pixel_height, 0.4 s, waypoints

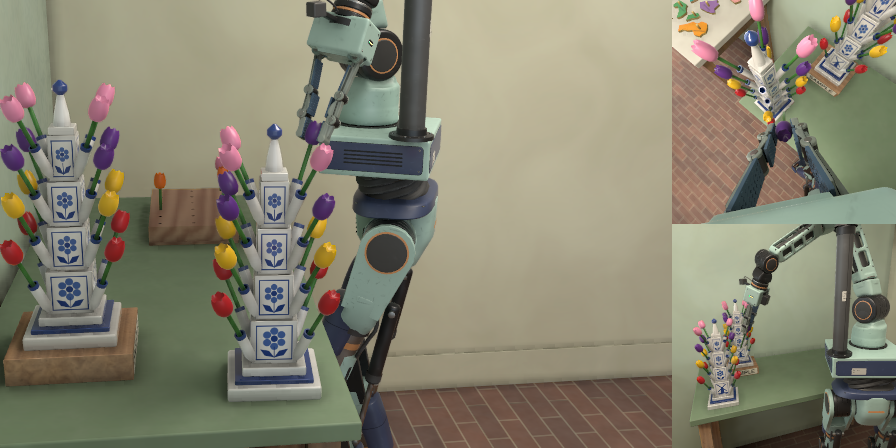R -25 271 1411, -27 91 -33, -89 -10 45, 25. Base. Camera 643, 1 29 96, 100 -3 0

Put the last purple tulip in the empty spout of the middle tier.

R325145354496496505476 B500500500
